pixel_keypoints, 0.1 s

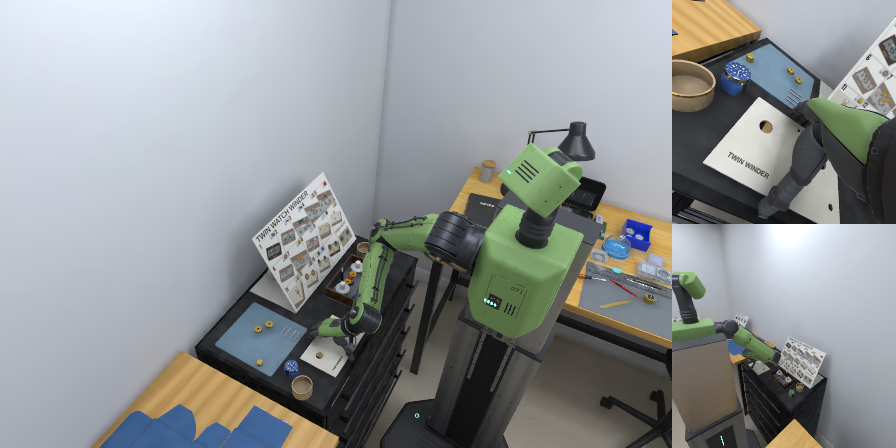R -17 381 1473, 0 76 65, -87 -33 38, 96, tips 15 -26 115, 21 118 116, 4 112 123, -12 114 118. Base. Camera 2147, 2 -76 -66

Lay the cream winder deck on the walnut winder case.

R493648500510696500477672500t500514506i500494503m500496500r500498501 B500500500
